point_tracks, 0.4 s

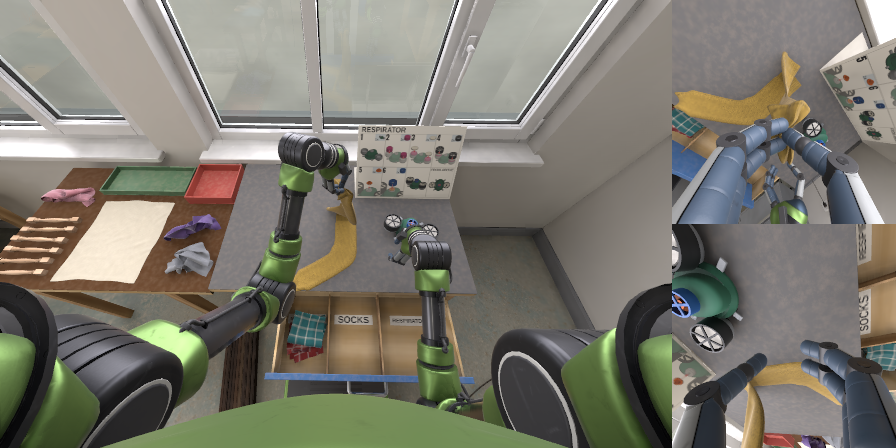R 201 83 801, -20 31 93, -30 88 -36, 36, tips 0 -27 145, 12 26 146, -12 26 146. L 11 -113 724, 16 40 90, 71 -68 18, 0, tips 0 6 145, 12 -4 146, -12 -4 146. Base. Head 0 57. Camera 1601, 0 -54 -84
0: (413.0, 238.9, 0.690)
1: (396.8, 240.3, 0.811)
2: (393.4, 255.7, 0.791)
3: (0.000, -0.027, 0.145)
4: (0.012, 0.026, 0.146)
5: (-0.012, 0.026, 0.146)
10: (332.0, 160.5, 0.616)
11: (341.0, 183.5, 0.726)
12: (336.3, 187.8, 0.722)
13: (0.000, 0.006, 0.145)
14: (0.012, -0.004, 0.146)
15: (-0.012, -0.004, 0.146)
base: (0.000, 0.000, 0.000)
head: (0.002, 0.999)

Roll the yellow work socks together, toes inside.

0: (412.9, 238.8, 0.690)
1: (396.7, 240.2, 0.812)
2: (393.3, 255.7, 0.791)
10: (331.7, 163.5, 0.612)
11: (340.7, 186.5, 0.722)
12: (336.0, 190.9, 0.718)
13: (0.000, -0.016, 0.132)
14: (0.012, 0.014, 0.137)
15: (-0.012, 0.015, 0.137)
